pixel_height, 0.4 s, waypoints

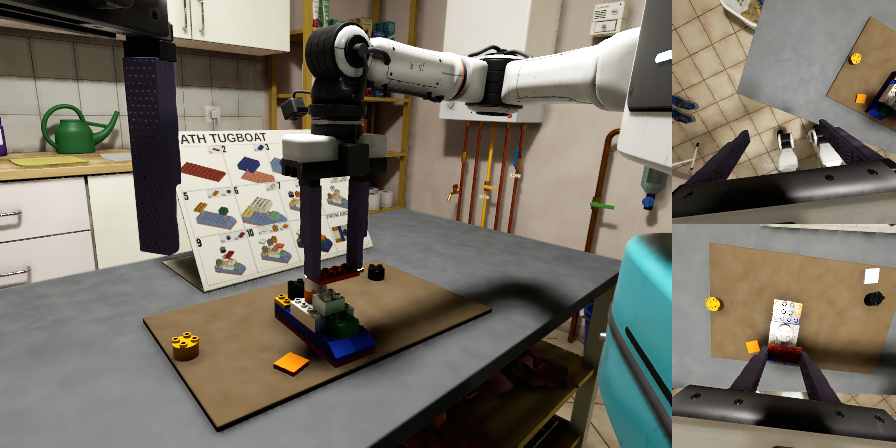R 3 198 537, 1 100 0, 81 -1 58, 57. L -135 83 205, 0 100 0, 32 0 95, 128. Base. Camera 318, 1 26 97, 100 -3 0

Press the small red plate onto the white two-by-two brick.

R331274104500500500490 L063269234 B500500500
